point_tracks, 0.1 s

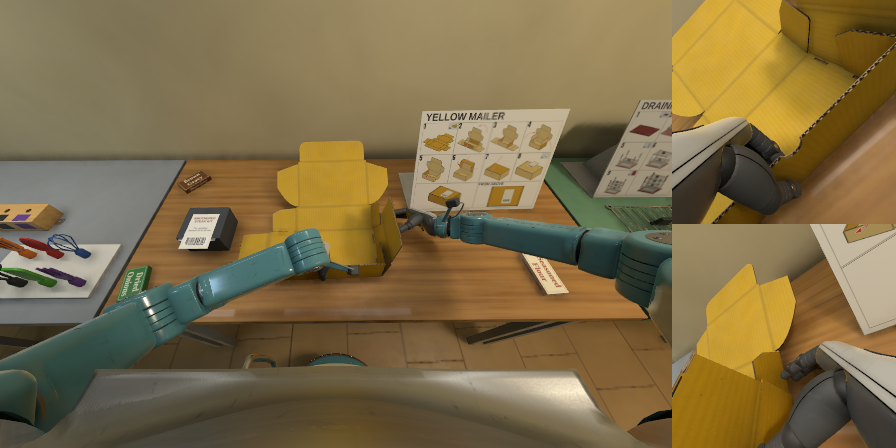R 145 1 652, -96 26 9, -4 -44 90, 96, tips 14 -13 123, 21 95 126, 4 106 125. L -34 136 604, 1 78 63, 0 63 -78, 0, tips 15 -37 123, 21 -49 124, 5 -50 122. Base. Head 0 55. Camera 593, 0 -58 -82
0: (426.1, 212.4, 0.641)
1: (390.1, 232.9, 0.599)
2: (380.6, 215.3, 0.704)
3: (0.014, -0.013, 0.123)
4: (0.021, 0.095, 0.126)
5: (0.004, 0.106, 0.125)
10: (319.8, 240.8, 0.529)
11: (322.1, 276.2, 0.597)
12: (322.4, 270.3, 0.612)
13: (0.015, -0.037, 0.123)
14: (0.021, -0.049, 0.124)
15: (0.005, -0.050, 0.122)
base: (0.000, 0.000, 0.000)
head: (-0.001, 0.956)

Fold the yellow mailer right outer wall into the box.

0: (421.7, 204.0, 0.671)
1: (388.6, 221.5, 0.621)
2: (378.1, 209.3, 0.729)
3: (0.015, -0.012, 0.123)
4: (0.021, 0.105, 0.124)
10: (320.0, 244.4, 0.537)
11: (321.8, 279.6, 0.603)
12: (322.2, 273.8, 0.619)
13: (0.019, -0.067, 0.110)
14: (0.019, -0.033, 0.115)
15: (0.005, -0.043, 0.119)
